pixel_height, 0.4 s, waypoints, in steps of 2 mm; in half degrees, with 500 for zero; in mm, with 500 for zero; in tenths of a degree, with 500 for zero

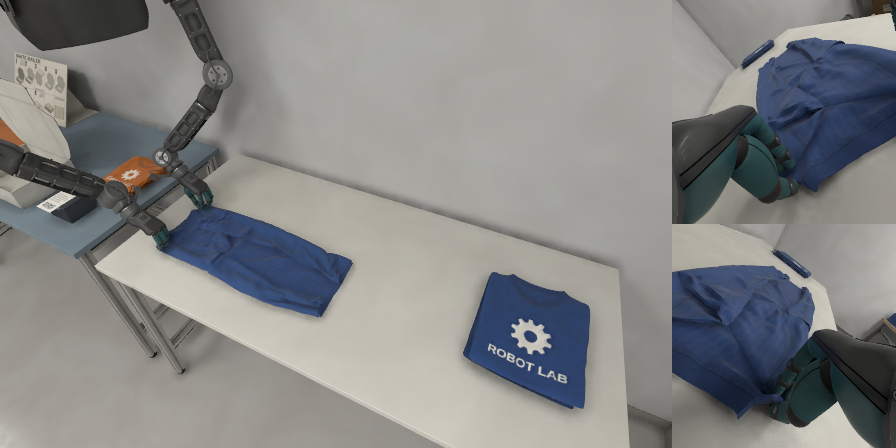R -593 927 888, 13 99 -4, 89 -13 -44, 8, tips 14 26 125, 21 47 124, 4 50 126, -12 52 122. L -512 927 1076, 12 99 -7, -89 14 44, 12, tips 14 -27 125, 21 -52 126, 4 -56 126, -13 -51 122. Base. Camera 1745, 0 69 73, 100 0 0

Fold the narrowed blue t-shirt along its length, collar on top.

R164243406499500499492t501511499i500499501m500498499r500495500 L203207407500500499488t502489500i500505499m500509500r500504500 B501500500
